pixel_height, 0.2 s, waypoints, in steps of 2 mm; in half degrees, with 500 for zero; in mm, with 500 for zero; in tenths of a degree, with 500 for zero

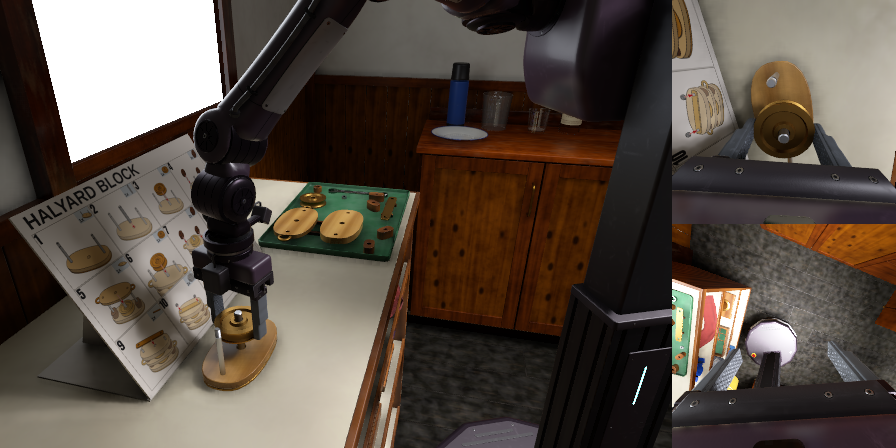R 559 129 1267, 0 100 0, 98 0 18, 110. L -149 447 604, 0 100 1, 88 0 -48, 70. Base. Camera 1371, 0 42 91, 100 0 0

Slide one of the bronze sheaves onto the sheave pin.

R560053621500500500500 L238331453500500500490 B500500500
